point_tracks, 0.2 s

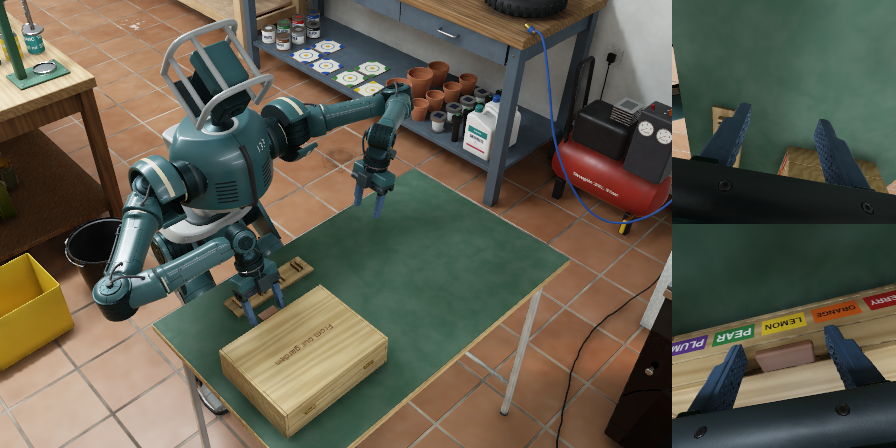R -169 215 1665, 25 87 43, 74 -46 50, 73. L 83 -44 1816, -15 83 53, 69 47 -55, 59. Base. Camera 1333, 0 -76 -65
0: (251.0, 269.7, 1.613)
1: (250.5, 320.9, 1.641)
2: (280.5, 301.1, 1.688)
10: (374.1, 167.0, 1.753)
11: (376.9, 213.4, 1.795)
12: (355.6, 199.8, 1.838)
base: (0.000, 0.000, 0.000)

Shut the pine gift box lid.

0: (251.5, 269.3, 1.613)
1: (247.4, 322.3, 1.638)
2: (283.1, 299.4, 1.693)
10: (374.1, 167.1, 1.753)
11: (376.9, 213.5, 1.795)
12: (355.6, 199.9, 1.838)
